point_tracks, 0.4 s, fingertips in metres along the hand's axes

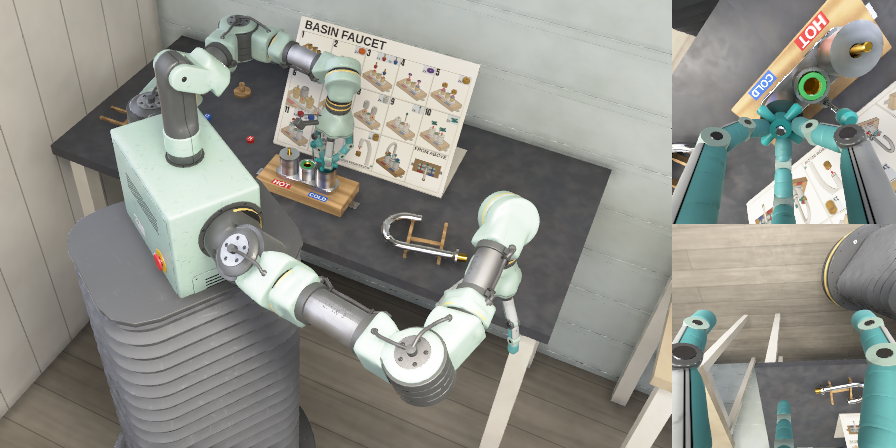R 261 160 1407, -4 71 71, -52 -62 59, 142, tips 0 -82 147, 71 41 147, -71 41 147. L -16 -158 1925, -14 72 68, -74 -53 42, 17, tips 0 17 146, 16 -16 146, -8 -6 142. Base. Camera 2205, 3 -71 -71
0: (494.0, 267.8, 1.322)
1: (511.9, 345.2, 1.359)
2: (454.1, 282.8, 1.455)
3 thumb: (0.000, -0.082, 0.147)
4 index: (0.071, 0.041, 0.147)
5 middle: (-0.071, 0.041, 0.147)
10: (335.1, 117.7, 1.844)
11: (322.7, 154.2, 1.933)
12: (334.1, 161.7, 1.917)
13 thumb: (0.000, 0.017, 0.146)
14 index: (0.016, -0.016, 0.146)
15 middle: (-0.008, -0.006, 0.142)
base: (0.000, 0.000, 0.000)

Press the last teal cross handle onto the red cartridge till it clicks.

0: (494.0, 267.8, 1.322)
1: (512.0, 345.2, 1.359)
2: (454.2, 282.8, 1.455)
10: (335.1, 117.6, 1.844)
11: (320.1, 152.3, 1.936)
12: (336.9, 163.5, 1.913)
13 thumb: (0.000, 0.026, 0.147)
14 index: (0.022, -0.013, 0.147)
15 middle: (-0.021, -0.012, 0.146)
